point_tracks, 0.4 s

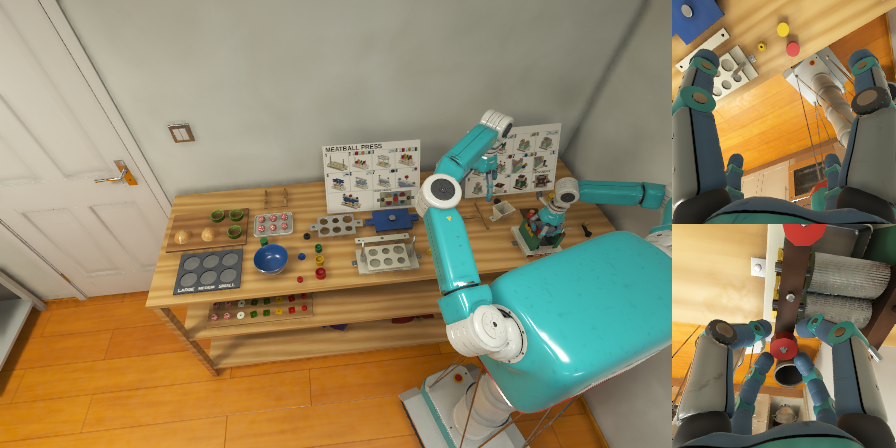R 781 28 1366, 3 65 76, 85 38 -37, 33, tips 0 -24 123, 23 0 123, 0 23 123, -23 0 123. L 437 -128 1133, 4 65 76, 93 -29 20, 126, tips 0 73 123, 73 0 123, 0 -73 123, -73 0 123. Base. Camera 1211, -4 -65 -76
0: (554.2, 208.7, 1.275)
1: (533.3, 227.6, 1.376)
2: (548.1, 233.1, 1.356)
3: (0.000, -0.024, 0.123)
4: (0.023, 0.000, 0.123)
5: (0.000, 0.023, 0.123)
6: (-0.023, 0.000, 0.123)
10: (484.5, 151.9, 1.041)
11: (493.3, 176.1, 1.148)
12: (453.6, 188.5, 1.118)
13: (0.000, 0.073, 0.123)
14: (0.073, 0.000, 0.123)
15: (0.000, -0.073, 0.123)
16: (-0.073, 0.000, 0.123)
base: (0.000, 0.000, 0.000)

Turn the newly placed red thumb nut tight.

0: (554.2, 208.7, 1.275)
1: (534.7, 228.1, 1.374)
2: (546.5, 232.5, 1.358)
3: (0.000, -0.017, 0.123)
4: (0.017, 0.000, 0.123)
5: (0.000, 0.017, 0.123)
6: (-0.016, 0.000, 0.123)
